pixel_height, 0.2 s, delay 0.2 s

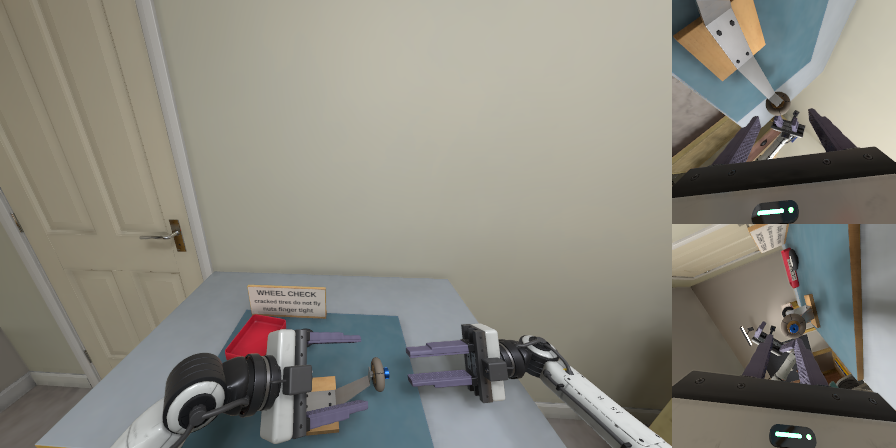R 156 419 318, -100 0 -8, 4 89 -46, 40. L 36 396 292, 79 45 42, -6 -63 78, 90. Base. Camera 537, 0 35 94, 100 0 0

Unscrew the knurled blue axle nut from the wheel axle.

R406368104500499500488 L359372122500500500484 B500500500
